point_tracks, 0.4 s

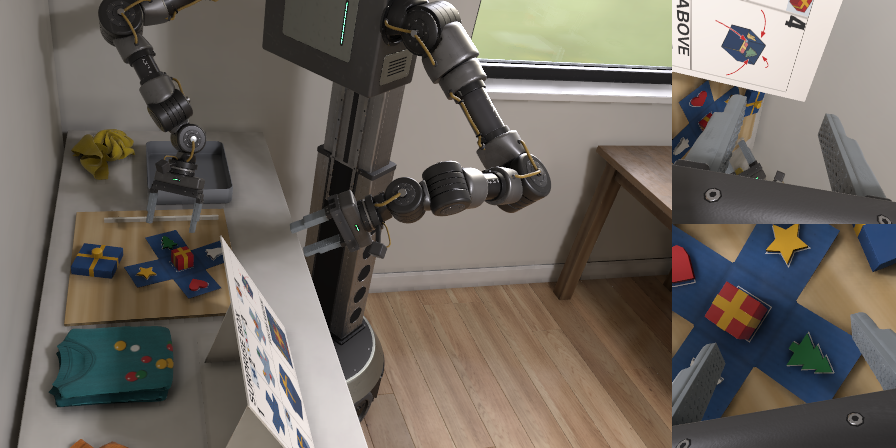R -399 -2 1601, -21 98 6, -97 -22 8, 97. L -62 28 1265, -93 34 14, -35 -68 -64, 56. Base. Camera 1040, 14 -82 -56
0: (180.0, 173.4, 1.594)
1: (193.4, 227.2, 1.597)
2: (147.2, 216.8, 1.605)
10: (361.0, 216.0, 1.248)
11: (294.6, 224.0, 1.240)
12: (309.8, 250.8, 1.289)
base: (0.000, 0.000, 0.000)

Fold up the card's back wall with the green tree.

0: (166.6, 170.0, 1.615)
1: (189.6, 219.9, 1.631)
2: (140.4, 218.2, 1.610)
10: (322.5, 224.9, 1.291)
11: (258.6, 232.5, 1.294)
12: (276.2, 249.4, 1.355)
